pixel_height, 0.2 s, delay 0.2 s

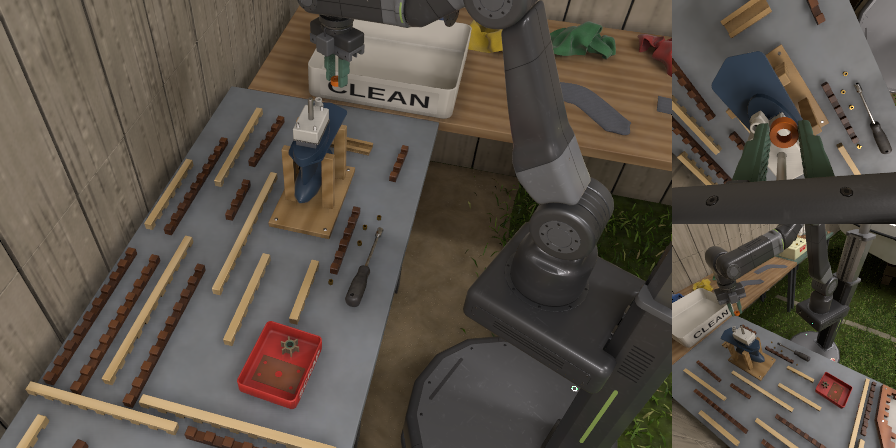R 5 793 1137, 0 100 0, 73 0 -69, 25. Base. Camera 1115, 0 74 67, 100 0 0

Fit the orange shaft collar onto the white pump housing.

R311076352499457501495 B500500500
